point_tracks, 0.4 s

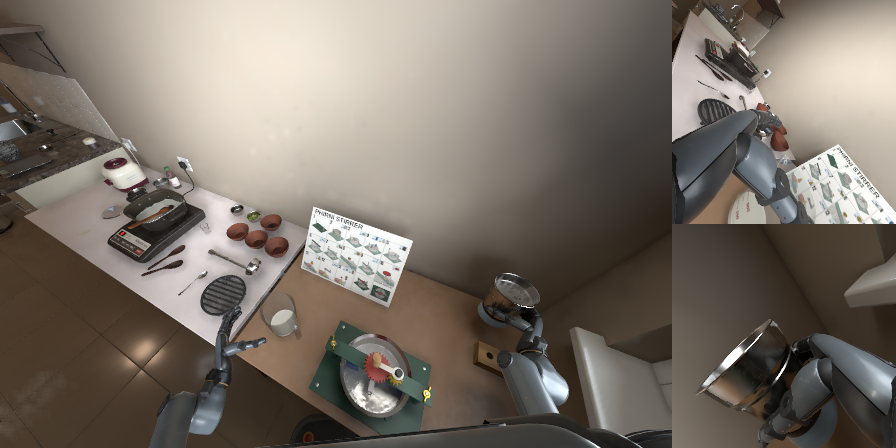R 537 255 710, -27 -46 85, 96 -16 22, 89, tips 15 -10 122, 28 96 125, 6 93 125, -17 92 121. L -265 304 690, 68 -50 54, 73 48 -49, 96, tips 17 26 116, 30 -119 116, 6 -120 117, -19 -119 114. Base. Head -4 46. Camera 893, 0 -69 -72
0: (544.4, 337.0, 0.609)
1: (490.4, 307.4, 0.698)
2: (517.6, 299.3, 0.722)
3: (0.015, -0.010, 0.122)
4: (0.028, 0.096, 0.125)
5: (0.006, 0.093, 0.125)
6: (-0.017, 0.092, 0.121)
10: (210.9, 353.2, 0.626)
11: (259.7, 335.2, 0.662)
12: (239.1, 309.2, 0.718)
13: (0.017, 0.026, 0.116)
14: (0.030, -0.119, 0.116)
15: (0.006, -0.120, 0.117)
16: (-0.019, -0.119, 0.114)
base: (0.000, 0.000, 0.000)
head: (-0.072, 0.802)

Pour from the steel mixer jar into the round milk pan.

0: (547.2, 334.8, 0.639)
1: (501.5, 301.7, 0.738)
2: (527.9, 300.1, 0.745)
3: (0.018, 0.021, 0.127)
4: (0.027, 0.078, 0.126)
5: (0.006, 0.074, 0.123)
6: (-0.017, 0.088, 0.121)
10: (210.8, 353.3, 0.626)
11: (259.6, 335.3, 0.662)
12: (239.0, 309.2, 0.718)
14: (0.031, -0.118, 0.117)
16: (-0.020, -0.119, 0.114)
